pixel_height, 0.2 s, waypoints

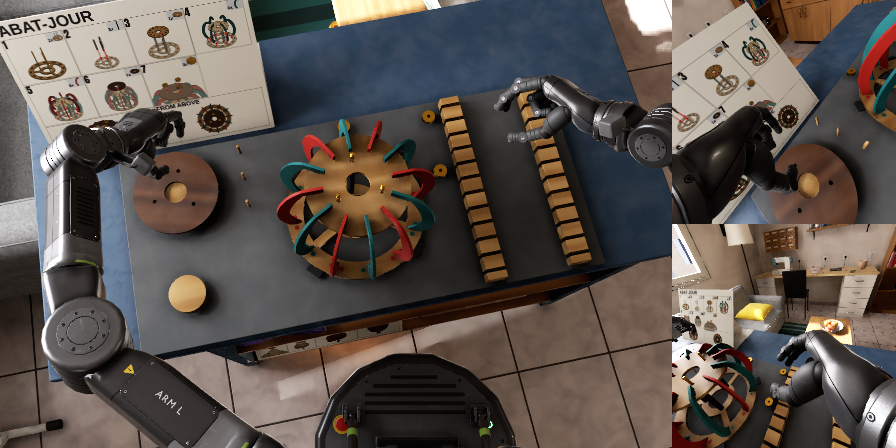R 268 928 425, -69 71 -10, -25 -10 96, 36, tips 14 21 124, 24 72 126, 6 72 125, -10 40 66, -22 39 60. L -295 1051 422, 25 97 -8, -31 0 -95, 37, tips 15 -11 114, 15 -82 116, 6 -43 74, -10 -40 66, -22 -39 59. Base. Camera 1165, -1 96 27, 100 1 0

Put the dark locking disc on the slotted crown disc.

R510119237500500500501t500500500r500500500l500500500 L175153103500500500501t500501500i500499499m500500501r500500499l500500500 B500500500
